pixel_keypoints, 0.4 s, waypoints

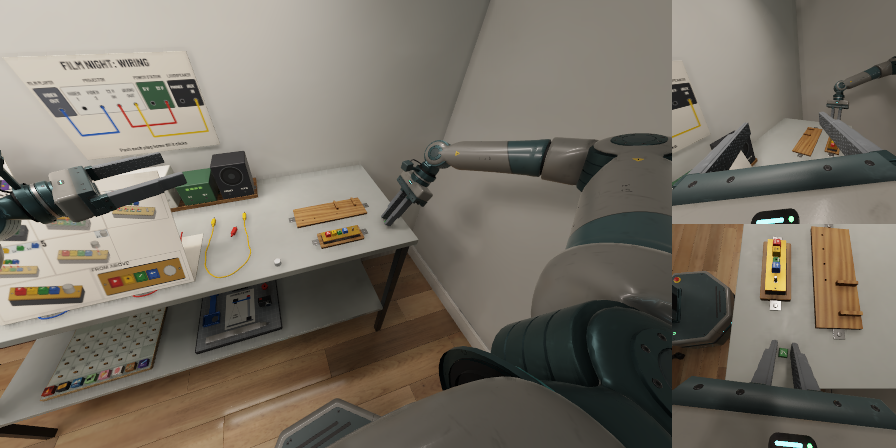R 179 -17 781, -47 70 54, -18 -68 71, 24. L -367 -121 485, 68 -45 58, 73 45 -51, 128. Camera 547, 0 -72 -69

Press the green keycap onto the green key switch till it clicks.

R572452501552498501548485501 L259445499343433499320400499
